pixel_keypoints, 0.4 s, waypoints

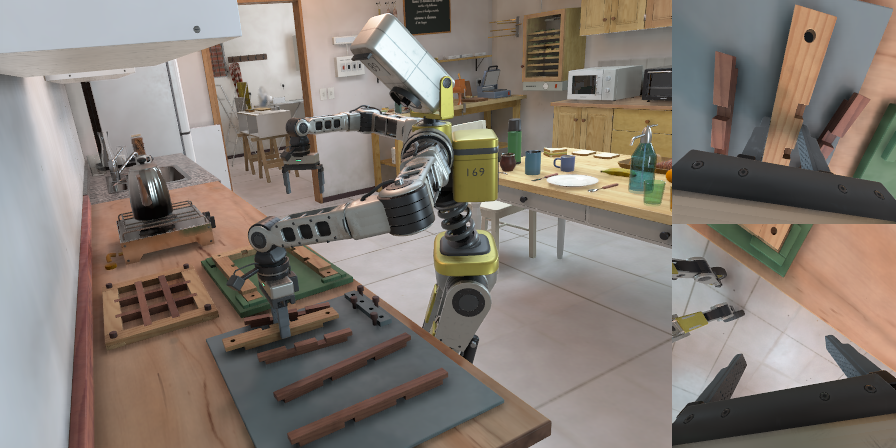R -105 -116 1628, 9 94 32, -95 -1 31, 110. L -115 217 1019, 10 94 31, -39 -25 89, 38. Base. Camera 544, -10 -94 -32

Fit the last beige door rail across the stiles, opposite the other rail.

L434537493439610489446624498 B500500500
